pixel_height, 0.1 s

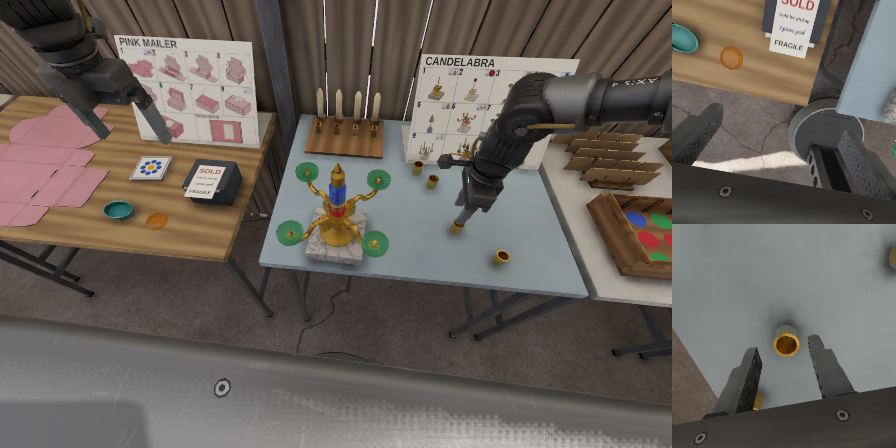R 308 543 391, 0 100 0, 19 0 98, 45. L -366 320 402, 0 100 0, 99 0 -12, 110. Base. Camera 635, 0 84 54, 100 0 0

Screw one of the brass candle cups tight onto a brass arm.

R465213080500498499500 L131133314
